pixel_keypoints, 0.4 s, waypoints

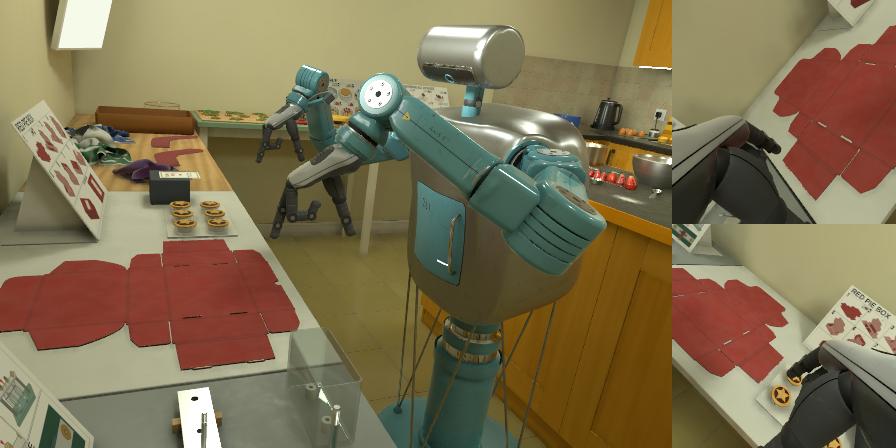R -141 -168 1285, 1 99 17, -86 10 -50, 72, tips 15 -12 123, 16 105 124, 6 43 74. L -37 10 786, -2 94 33, 99 -3 16, 72, tips 15 12 123, 16 -105 124, 6 -44 74. Base. Camera 458, 10 -94 -31

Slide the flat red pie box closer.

R415334381435409406395416398t500500500i500500500m500500500 L476394500506507500445510500t500500500i500500500m500501500 B500500500
